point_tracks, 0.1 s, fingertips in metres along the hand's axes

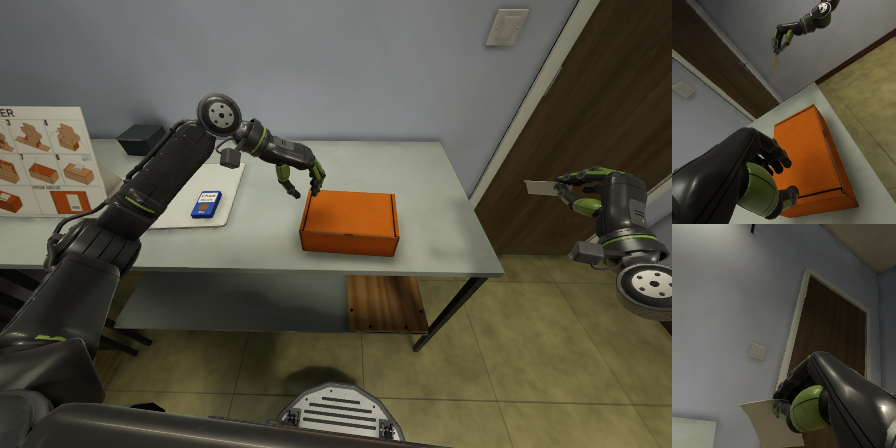R 447 -79 472, -5 -40 92, 32 -88 -36, 0, tips 14 39 124, 20 51 125, 4 52 126, -12 56 121, -27 50 109. L -71 -74 555, 14 64 75, -97 22 -1, 24, tips 15 -27 124, 21 -66 126, 4 -66 125, -13 -67 121, -28 -69 109. Base. Head 6 49. Camera 1349, 0 -66 -75
0: (636.9, 202.4, 0.362)
1: (560.1, 187.4, 0.475)
2: (566.9, 177.8, 0.468)
3 thumb: (0.014, 0.039, 0.124)
4 index: (0.020, 0.051, 0.125)
5 middle: (0.004, 0.052, 0.126)
6 ring: (-0.012, 0.056, 0.121)
7 little: (-0.027, 0.050, 0.109)
10: (289.6, 144.5, 0.464)
11: (294.9, 192.9, 0.555)
12: (313.5, 188.6, 0.555)
13 thumb: (0.015, -0.027, 0.124)
14 index: (0.021, -0.066, 0.126)
15 middle: (0.004, -0.066, 0.125)
16 ring: (-0.013, -0.067, 0.121)
17 little: (-0.028, -0.069, 0.109)
base: (0.000, 0.000, 0.000)
head: (0.100, 0.849)

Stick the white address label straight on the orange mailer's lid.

0: (633.6, 201.0, 0.364)
1: (558.0, 186.6, 0.477)
2: (564.7, 177.1, 0.470)
3 thumb: (0.014, 0.042, 0.124)
4 index: (0.021, 0.047, 0.123)
5 middle: (0.004, 0.051, 0.125)
10: (288.6, 144.5, 0.468)
11: (294.0, 192.7, 0.558)
12: (312.8, 188.4, 0.558)
13 thumb: (0.015, -0.027, 0.125)
14 index: (0.021, -0.067, 0.126)
15 middle: (0.004, -0.067, 0.125)
base: (0.001, 0.001, 0.002)
